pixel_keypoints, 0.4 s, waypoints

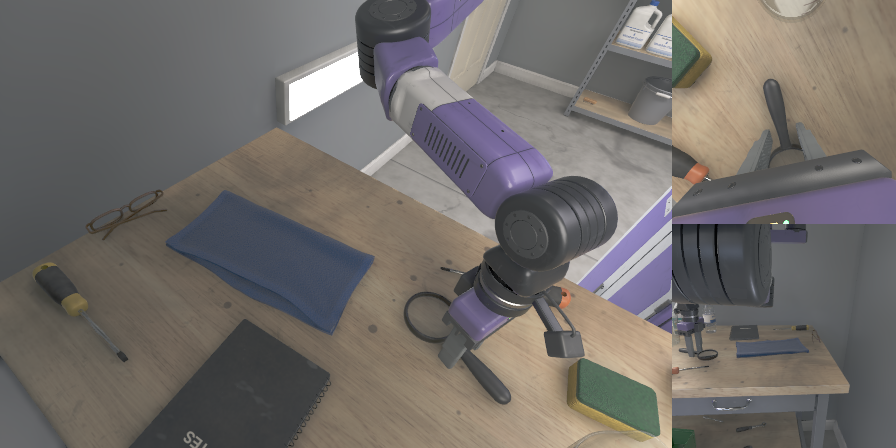R 179 178 523, -7 69 72, -84 35 -42, 42. Camera 499, 8 -69 -72

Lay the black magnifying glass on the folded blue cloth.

R655616500629676486617689514
